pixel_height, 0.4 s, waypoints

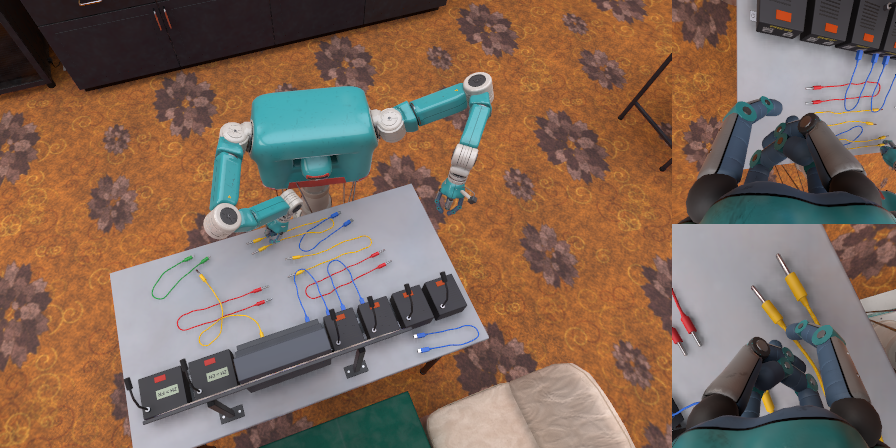R -235 1608 784, -43 87 -25, 74 50 45, 0, tips 0 17 97, 12 0 123, 0 -16 70, -12 0 123. L 391 1366 771, -12 91 -40, -27 -42 -87, 0, tips 0 -17 97, 12 0 123, 0 16 71, -12 0 123. Base. Camera 1659, 1 88 47, 100 -1 0

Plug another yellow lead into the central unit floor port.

R267244013499499499500t500506489i500500500m500499506r500500500 L445210293t500493488i500500500m500501506r500500500 B500500500
